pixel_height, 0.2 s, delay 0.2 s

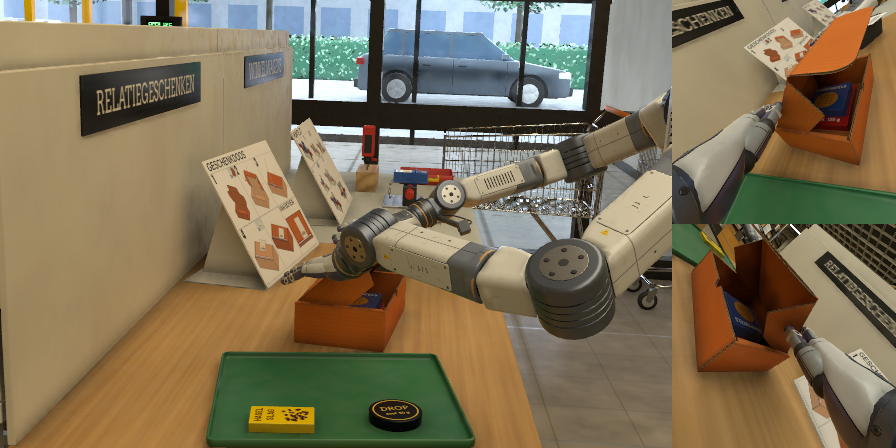R 86 468 1725, -49 87 -6, -70 -43 -57, 30, tips 53 105 75, 28 146 92, 4 154 102, -17 142 101, -40 123 85. L 10 453 1381, -4 96 26, 54 24 -81, 28, tips 52 -105 74, 28 -144 97, 4 -153 102, -18 -145 97, -39 -120 88. Base. Camera 538, 1 22 98, 100 -3 0

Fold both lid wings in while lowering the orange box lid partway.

R371266068501500500498t504499499i501494507m500499500r500503496l499500500 L335300085502501463501t504501500i498501500m500500500l500498497 B500500500
